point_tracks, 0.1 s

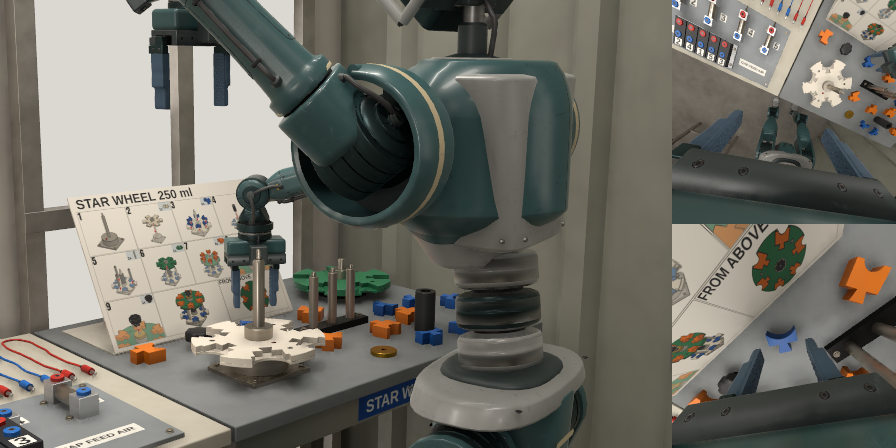R -155 145 1750, -1 98 18, 96 -4 27, 59. L -200 -175 1279, -1 98 18, 55 -15 82, 110. Base. Camera 527, 1 -98 -18
0: (253.8, 237.5, 1.728)
1: (233.5, 300.2, 1.739)
2: (274.1, 297.7, 1.761)
10: (190.5, 10.1, 1.257)
11: (222.0, 96.6, 1.333)
12: (159.1, 99.6, 1.226)
base: (0.000, 0.000, 0.000)

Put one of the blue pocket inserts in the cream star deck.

0: (253.3, 240.9, 1.731)
1: (233.1, 303.5, 1.742)
2: (273.5, 301.0, 1.764)
